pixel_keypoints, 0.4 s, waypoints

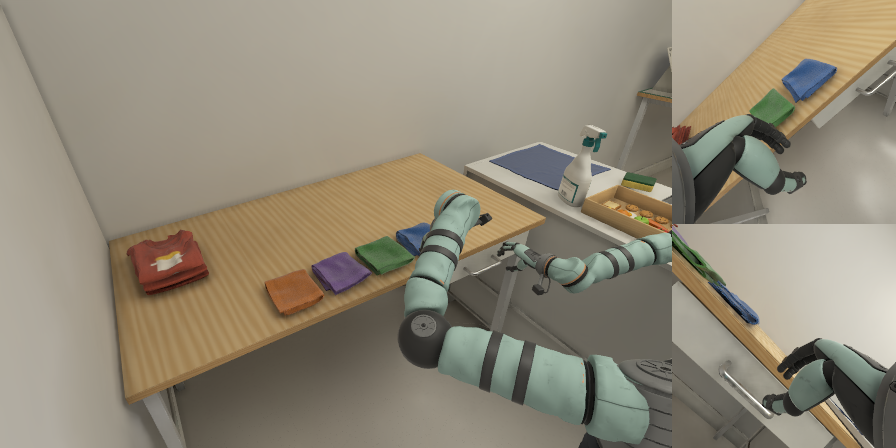R 504 110 1167, -27 35 89, -40 -89 23, 34, tips 13 16 105, 17 63 105, 3 62 105. L 253 96 961, 23 88 42, 48 28 -83, 38, tips 13 -14 104, 17 -64 105, 4 -65 105. Base. Camera 1523, -4 -84 -55

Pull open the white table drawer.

R676552568652574564646554561t500500500m500501500 L595493500609562503594552497t500500500i500500500m500500500 B500500500
